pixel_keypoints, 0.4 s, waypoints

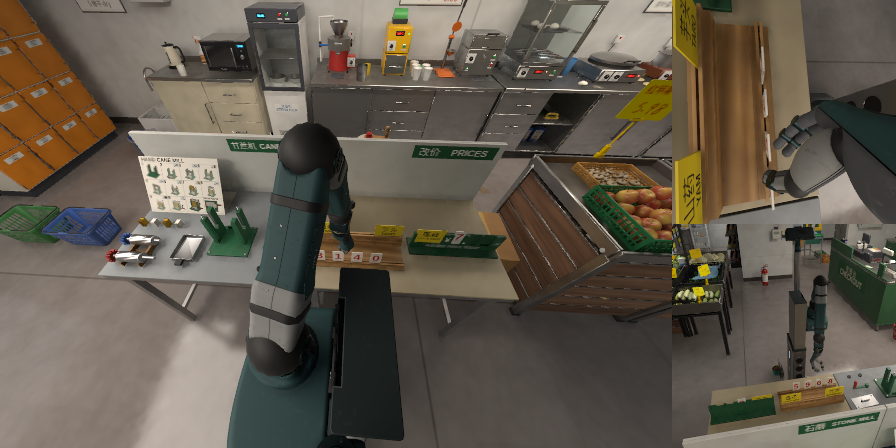R 9 69 915, -37 8 93, 54 83 14, 29, tips 15 25 124, 23 69 125, 6 69 125. Base. Head -86 50. Camera 1710, 0 -64 -77

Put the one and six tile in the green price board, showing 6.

R509513540501520543502537515t500500500m500501500 B500500500
